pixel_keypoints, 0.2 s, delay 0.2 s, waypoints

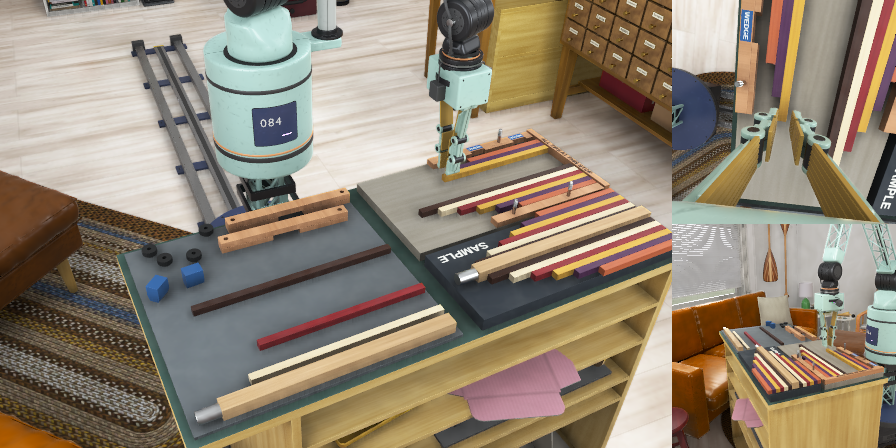R 257 -143 1575, 0 79 61, 44 54 -71, 20. Camera 927, 0 -79 -61

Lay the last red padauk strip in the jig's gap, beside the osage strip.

R595358455585423457595436457
